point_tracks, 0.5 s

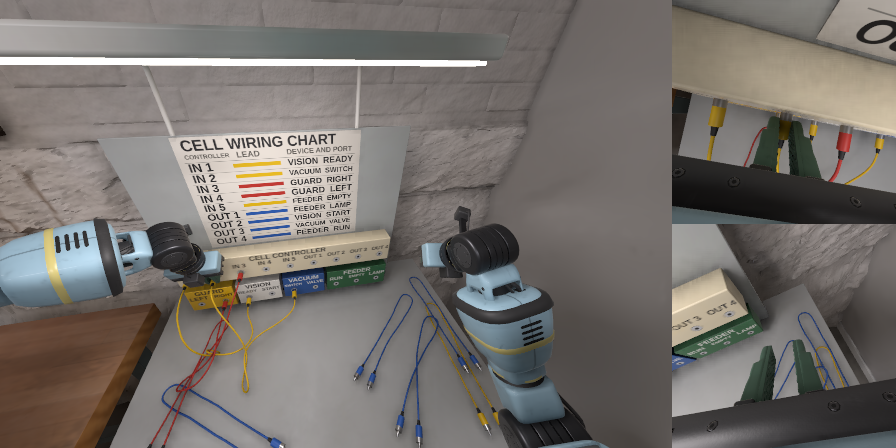R 239 90 564, 1 24 97, 100 1 -1, 21. L -339 151 615, -7 52 85, 98 -12 15, 12. Base. Head 0 34. Camera 642, 0 -83 -56
0: (453.8, 253.7, 0.448)
1: (421.5, 258.7, 0.565)
2: (437.9, 258.8, 0.564)
10: (190.2, 261.5, 0.512)
11: (217.6, 277.0, 0.617)
12: (205.1, 278.8, 0.612)
base: (0.000, 0.000, 0.000)
head: (0.000, 0.600)

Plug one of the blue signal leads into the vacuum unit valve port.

0: (479.1, 281.0, 0.458)
1: (433.2, 285.6, 0.563)
2: (446.0, 281.1, 0.575)
10: (192.5, 257.6, 0.470)
11: (225.9, 270.7, 0.580)
12: (207.2, 272.7, 0.575)
